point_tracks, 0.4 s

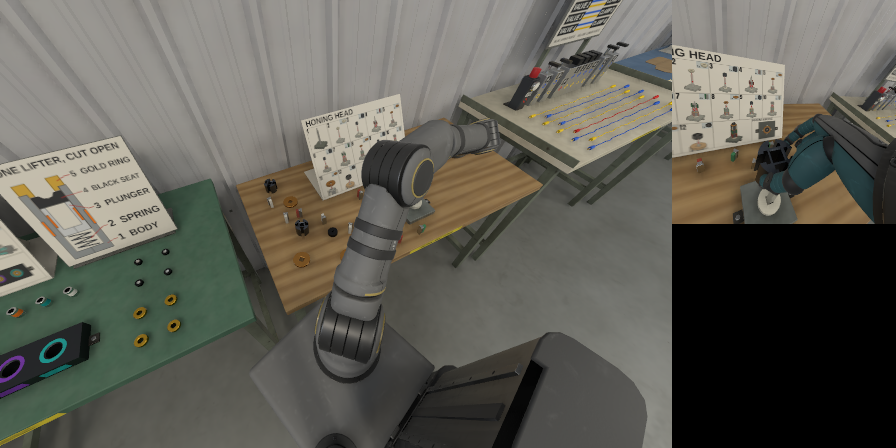R 266 -198 759, -43 43 79, 32 -75 58, 28, tips 14 11 105, 13 65 105, 5 38 52. Base. Camera 731, 0 -61 -80
0: (453.7, 129.8, 0.664)
1: (421.0, 163.2, 0.745)
2: (422.9, 153.8, 0.773)
3: (0.014, 0.011, 0.105)
4: (0.013, 0.065, 0.105)
5: (0.005, 0.038, 0.052)
base: (0.000, 0.000, 0.000)

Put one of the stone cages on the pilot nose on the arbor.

0: (464.5, 125.2, 0.671)
1: (431.2, 157.4, 0.756)
2: (432.0, 151.1, 0.775)
3: (0.017, 0.034, 0.100)
4: (0.016, 0.043, 0.100)
